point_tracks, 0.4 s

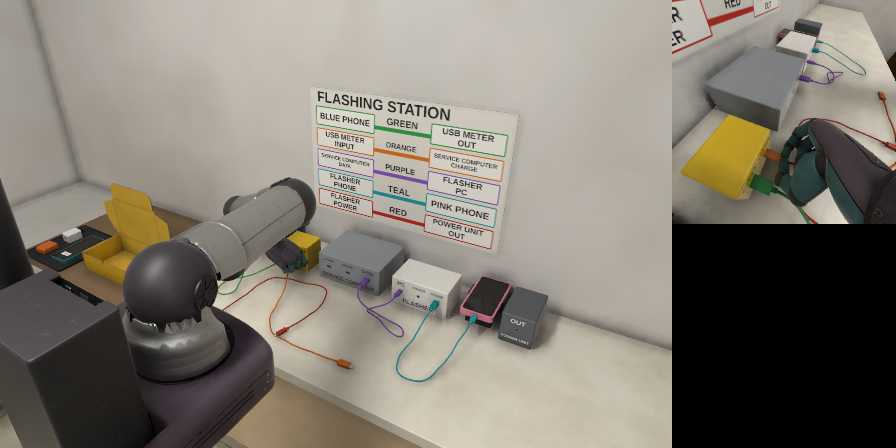R -116 113 1397, 13 56 82, 84 37 -39, 0, tips 18 39 106, 19 54 109, 7 44 64, -10 42 57, -22 41 51. Base. Camera 1723, -2 -88 -47
0: (284.3, 240.7, 1.299)
1: (290.6, 262.1, 1.401)
2: (296.4, 264.9, 1.393)
3: (0.018, 0.039, 0.106)
4: (0.019, 0.054, 0.109)
5: (0.007, 0.044, 0.064)
6: (-0.010, 0.042, 0.057)
7: (-0.022, 0.041, 0.051)
base: (0.000, 0.000, 0.000)

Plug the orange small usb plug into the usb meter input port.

0: (283.9, 240.5, 1.298)
1: (289.3, 261.4, 1.401)
2: (297.1, 265.3, 1.391)
3: (0.018, 0.031, 0.107)
4: (0.018, 0.062, 0.108)
5: (0.006, 0.043, 0.072)
6: (-0.010, 0.040, 0.065)
7: (-0.021, 0.039, 0.059)
